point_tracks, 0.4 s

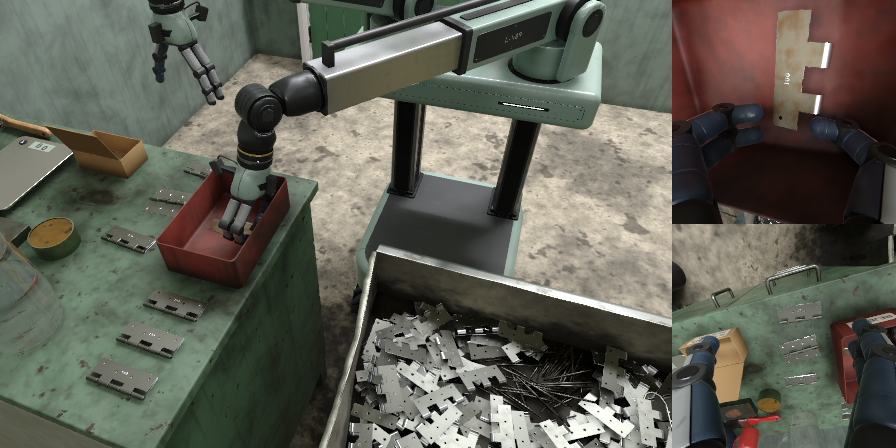R -291 -270 987, 1 72 69, 84 36 -40, 126, tips 0 -75 146, 12 74 147, -12 74 147. L -160 17 932, -16 82 55, 41 -45 79, 40, tips 0 31 131, 12 -26 131, -12 -26 131. Camera 1054, -4 -71 -71
0: (170.7, 22.7, 0.904)
1: (159.0, 74.8, 1.016)
2: (213.5, 93.9, 0.958)
3: (0.000, -0.075, 0.146)
4: (0.012, 0.074, 0.147)
5: (-0.012, 0.074, 0.147)
10: (252.4, 175.4, 0.866)
11: (256.7, 224.7, 0.956)
12: (238.8, 240.1, 0.908)
13: (0.000, 0.031, 0.131)
14: (0.012, -0.026, 0.131)
15: (-0.012, -0.026, 0.131)

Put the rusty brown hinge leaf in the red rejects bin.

0: (170.8, 22.5, 0.903)
1: (159.0, 74.5, 1.015)
2: (213.6, 93.7, 0.957)
10: (249.9, 136.6, 0.817)
11: (253.9, 193.0, 0.906)
12: (235.8, 206.6, 0.860)
13: (0.000, 0.027, 0.129)
14: (0.012, -0.027, 0.131)
15: (-0.012, -0.027, 0.131)
